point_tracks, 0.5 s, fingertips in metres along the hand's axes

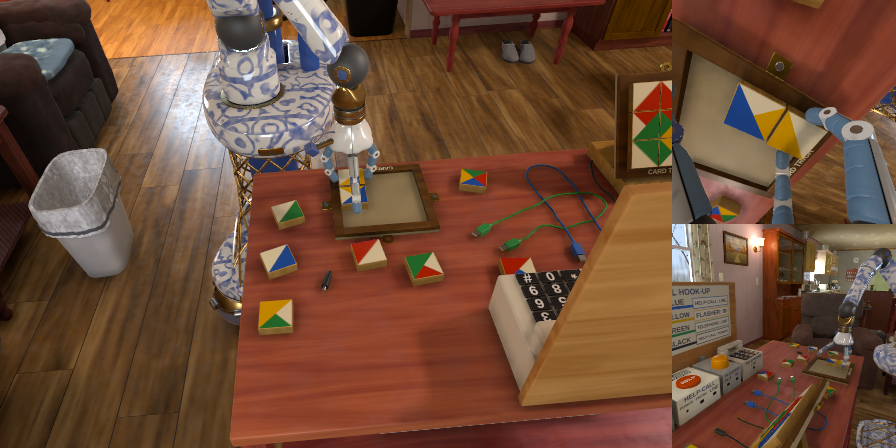R 33 -94 977, 5 72 69, -7 -69 72, 109, tips 0 -112 126, 33 17 148, -34 17 149. Base. Camera 1426, -4 -72 -69
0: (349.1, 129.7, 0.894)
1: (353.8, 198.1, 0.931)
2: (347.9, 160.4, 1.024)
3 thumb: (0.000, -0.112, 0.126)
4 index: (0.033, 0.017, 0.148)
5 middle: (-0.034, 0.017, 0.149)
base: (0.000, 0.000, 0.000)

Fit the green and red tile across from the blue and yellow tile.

0: (349.1, 129.6, 0.894)
1: (354.3, 201.1, 0.924)
2: (347.6, 158.0, 1.030)
3 thumb: (0.000, -0.111, 0.127)
4 index: (0.045, 0.025, 0.148)
5 middle: (-0.045, 0.025, 0.148)
